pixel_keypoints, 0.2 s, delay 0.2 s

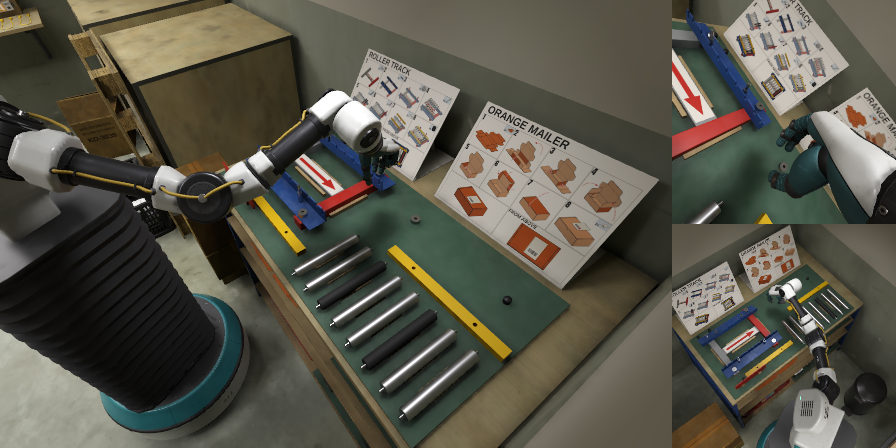R 94 -124 878, 7 69 73, 50 -65 57, 35, tips 15 22 124, 24 72 126, 6 72 125, -10 40 66, -22 39 59. Base. Camera 757, -6 -68 -73

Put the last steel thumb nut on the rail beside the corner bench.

R537362500530435498542413502t500500500i500500500m500500500r500500501 B513415525
